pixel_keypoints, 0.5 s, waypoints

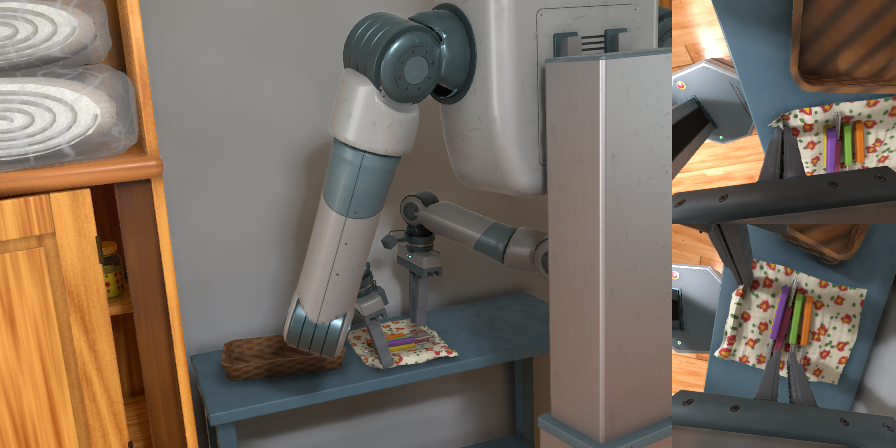R 187 217 1664, 1 97 23, -38 -21 90, 13. L 106 291 1549, 33 90 27, -26 -19 95, 2. Base. Camera 650, -8 -97 -22

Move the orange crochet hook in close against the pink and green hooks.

R569558522576634521569628521 L531631500547701502551708498 B500500500
